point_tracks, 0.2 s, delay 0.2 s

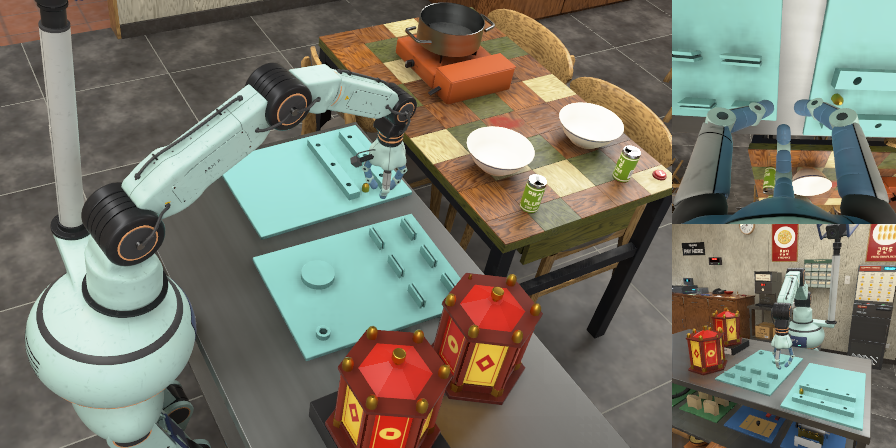R 115 -90 1911, -7 71 70, 0 -70 71, 28, tips 0 -22 146, 19 11 147, -19 11 146. Base. Camera 2186, 8 -72 -69
0: (387.4, 148.5, 1.827)
1: (382.3, 192.9, 1.894)
2: (381.6, 179.9, 1.929)
3: (0.000, -0.022, 0.146)
4: (0.019, 0.011, 0.147)
5: (-0.019, 0.011, 0.146)
base: (0.000, 0.000, 0.000)

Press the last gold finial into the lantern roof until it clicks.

0: (374.6, 138.1, 1.917)
1: (370.2, 180.6, 1.985)
2: (370.1, 168.1, 2.019)
3: (0.000, -0.022, 0.147)
4: (0.020, 0.011, 0.147)
5: (-0.020, 0.011, 0.146)
